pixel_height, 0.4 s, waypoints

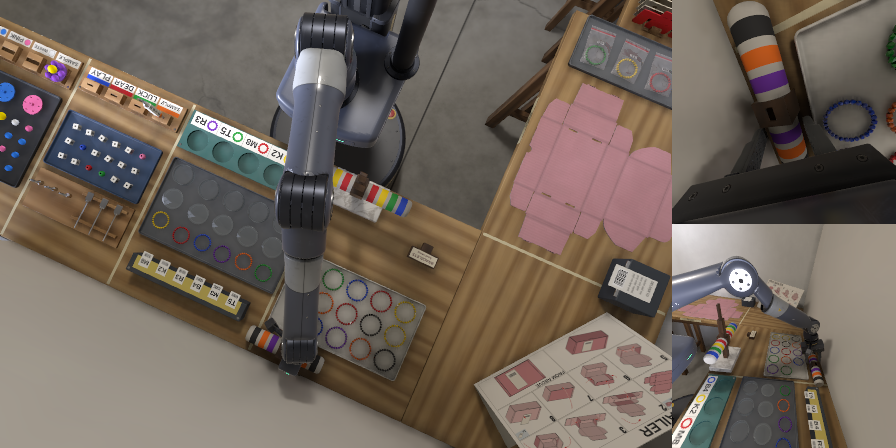R -116 1065 -269, -15 94 -31, 39 34 86, 55. Base. Camera 1108, -1 100 7, 100 1 0

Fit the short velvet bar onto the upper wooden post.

R294353027500500500500 B500500500
